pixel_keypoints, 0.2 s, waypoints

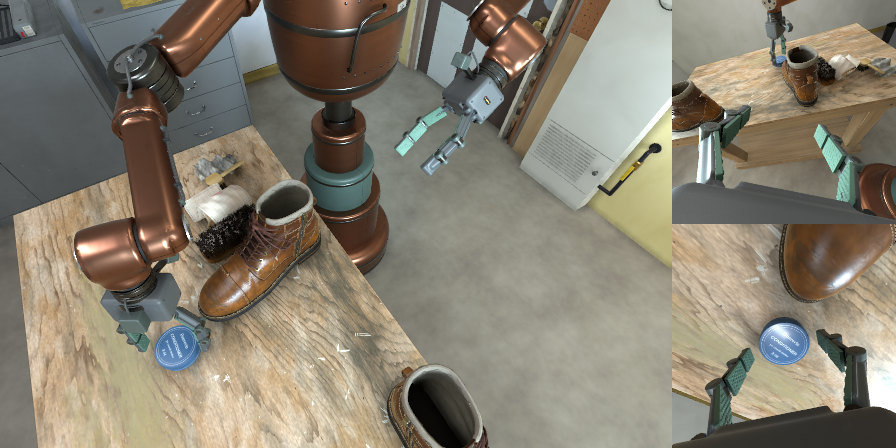R -308 226 694, 1 71 70, 100 -1 -1, 107. L 155 -132 720, -67 72 19, -26 -46 85, 109. Camera 728, -1 -58 -81

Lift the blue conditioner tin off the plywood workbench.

R315625505315677503362676503 L615338517557392504589423508
